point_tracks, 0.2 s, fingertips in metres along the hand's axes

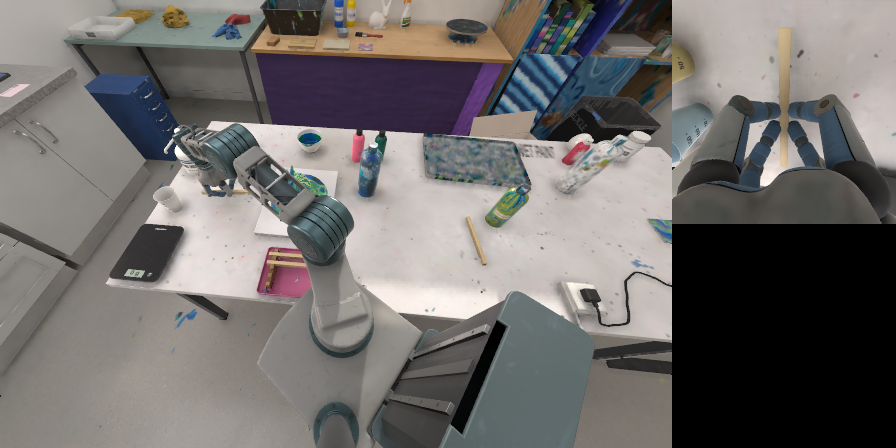R -440 -134 962, 0 44 90, -70 64 -32, 17, tips 0 -18 157, 19 0 156, 0 19 156, -18 0 156. Base. Head -50 56. Camera 776, 0 -56 -83
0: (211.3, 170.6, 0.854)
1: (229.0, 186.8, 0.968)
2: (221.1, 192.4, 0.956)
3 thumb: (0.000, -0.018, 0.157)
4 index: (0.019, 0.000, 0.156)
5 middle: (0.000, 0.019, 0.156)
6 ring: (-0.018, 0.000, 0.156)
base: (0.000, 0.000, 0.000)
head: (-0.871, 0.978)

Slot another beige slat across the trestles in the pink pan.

0: (209.9, 168.1, 0.845)
1: (226.4, 185.9, 0.956)
2: (221.5, 189.3, 0.949)
3 thumb: (0.000, -0.010, 0.153)
4 index: (0.006, 0.000, 0.150)
5 middle: (0.000, 0.005, 0.149)
6 ring: (-0.005, 0.000, 0.150)
